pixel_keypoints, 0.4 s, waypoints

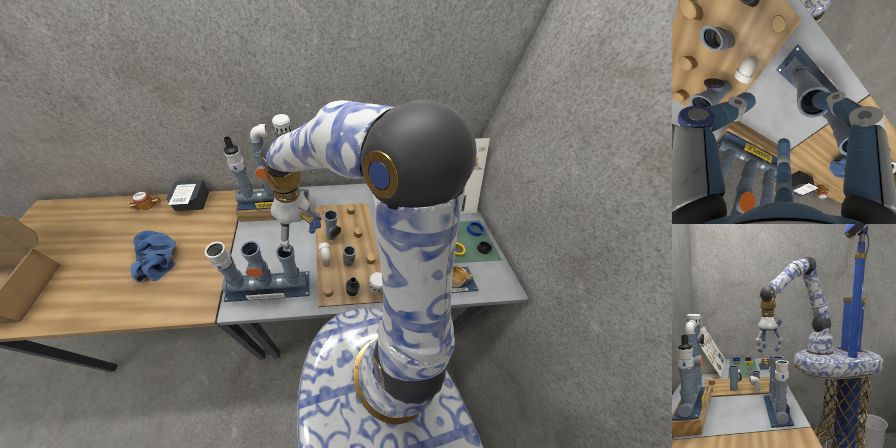R -111 25 684, -1 62 78, -96 22 -18, 73, tips 0 -45 147, 39 22 147, -39 22 147. Base. Camera 796, 0 -62 -78

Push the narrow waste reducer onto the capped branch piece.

R507485655519524621492521651t500500500i500500500m500500499 B500500500
